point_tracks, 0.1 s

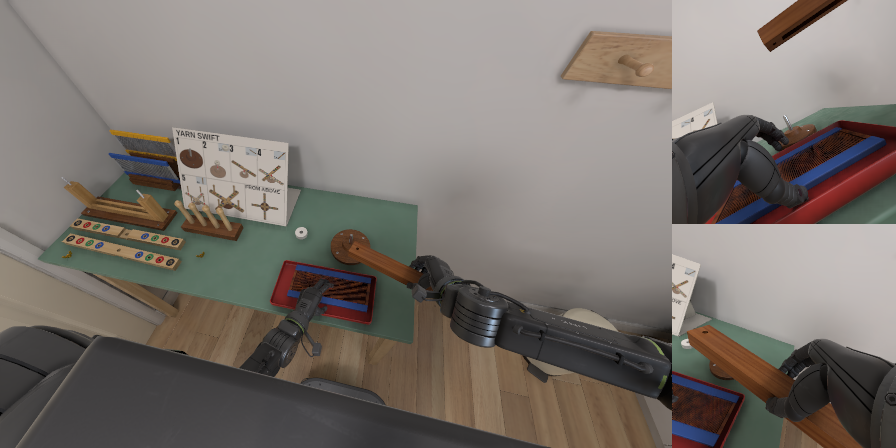R 176 120 587, -36 37 86, 35 -80 49, 29, tips 13 18 105, 18 61 105, 4 59 105, -11 56 102, -23 57 92. L -28 216 759, 45 10 89, -17 98 -2, 56, tips 13 -4 104, 20 -73 106, 5 -73 105, -8 -34 55, -18 -33 49. Base. Head 12 54. Camera 784, 0 -59 -81
0: (450.8, 263.4, 0.484)
1: (409.5, 285.3, 0.575)
2: (413.8, 266.0, 0.599)
3: (0.013, 0.018, 0.105)
4: (0.018, 0.061, 0.105)
5: (0.004, 0.059, 0.105)
6: (-0.011, 0.056, 0.102)
7: (-0.023, 0.057, 0.092)
10: (303.0, 303.1, 0.653)
11: (323.4, 308.6, 0.758)
12: (327.9, 283.1, 0.760)
13: (0.013, -0.004, 0.104)
14: (0.020, -0.073, 0.106)
15: (0.005, -0.073, 0.105)
16: (-0.008, -0.034, 0.055)
17: (-0.018, -0.033, 0.049)
base: (0.000, 0.000, 0.000)
head: (0.209, 0.942)

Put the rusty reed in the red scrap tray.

0: (450.9, 263.3, 0.484)
1: (410.2, 282.2, 0.579)
2: (413.2, 268.7, 0.595)
3: (0.013, 0.040, 0.098)
4: (0.018, 0.049, 0.103)
5: (0.004, 0.051, 0.102)
6: (-0.010, 0.053, 0.101)
10: (302.4, 301.3, 0.644)
11: (323.3, 306.3, 0.749)
12: (327.6, 282.0, 0.751)
13: (0.013, -0.008, 0.104)
14: (0.020, -0.072, 0.106)
15: (0.005, -0.070, 0.105)
